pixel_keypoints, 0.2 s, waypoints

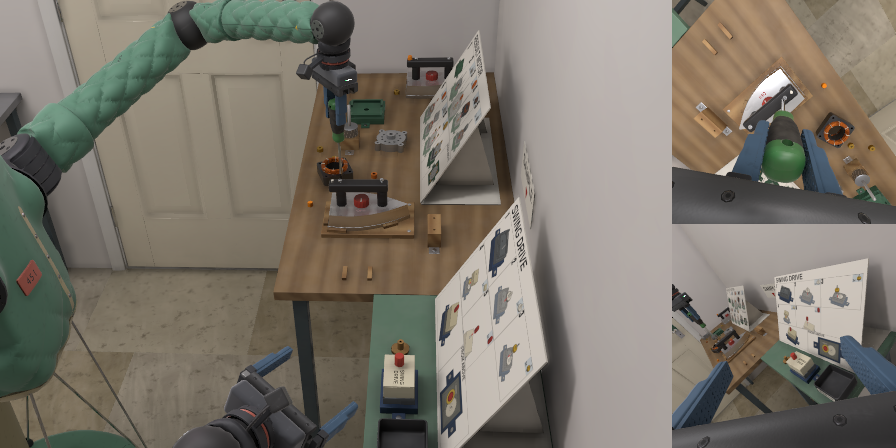R -28 217 1107, 60 -31 74, 74 56 -36, 110. L -1 -234 1757, 3 81 58, -53 -48 70, 31. Base. Camera 1151, -5 -80 -60

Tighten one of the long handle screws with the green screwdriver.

R420801501445692501514782501 L498261500492334495508341505 B500500500
